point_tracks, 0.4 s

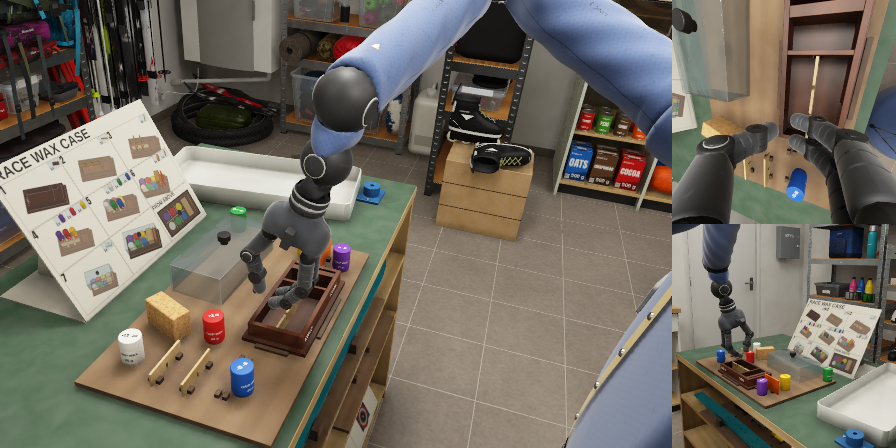R -111 110 961, -37 77 52, 88 47 -8, 14, tips 0 -19 176, 15 18 178, -15 17 178. Camera 687, 6 -86 -51
0: (293.2, 234.2, 0.898)
1: (261.3, 283.1, 0.962)
2: (278.5, 292.6, 0.959)
3: (0.000, -0.019, 0.176)
4: (0.015, 0.018, 0.178)
5: (-0.015, 0.017, 0.178)

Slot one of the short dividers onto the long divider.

0: (250.1, 256.8, 0.827)
1: (215.2, 305.9, 0.890)
2: (233.3, 317.0, 0.889)
